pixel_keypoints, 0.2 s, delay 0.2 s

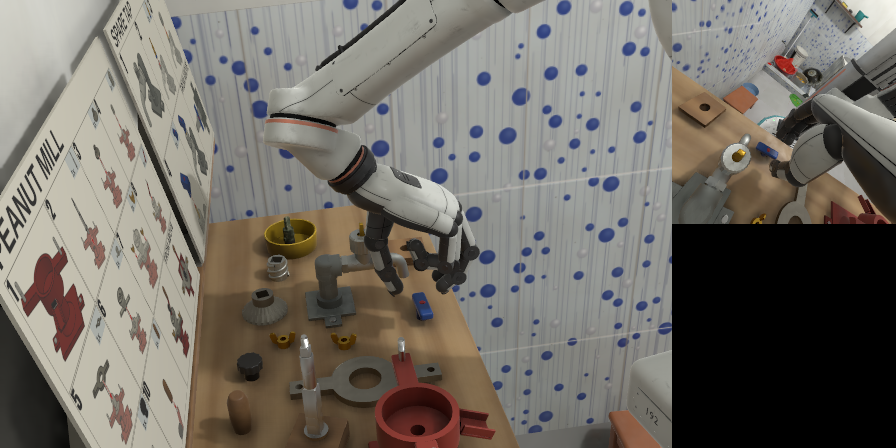R 113 75 1063, 9 87 49, 99 -15 8, 42, tips 21 35 177, 34 99 178, 9 98 178, -14 57 94, -30 55 85. Base. Camera 668, -9 -87 -49

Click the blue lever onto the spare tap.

R578469507562589507602579507t500502500i500500500m500497500r500500500l500500500 B500500500
